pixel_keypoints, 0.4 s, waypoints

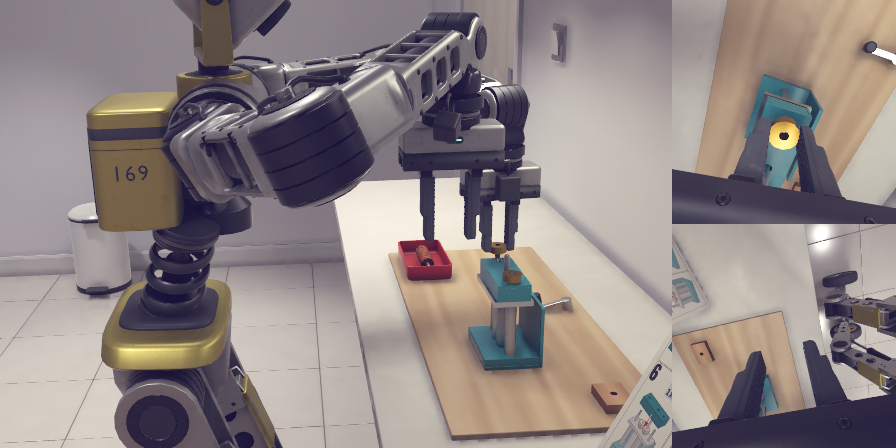R 129 5 967, 2 96 29, -100 4 -4, 36. L 247 28 1295, 3 95 30, 99 -7 14, 25. Base. Camera 581, -3 -96 -29

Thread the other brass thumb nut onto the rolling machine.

L662421502667534499653535505
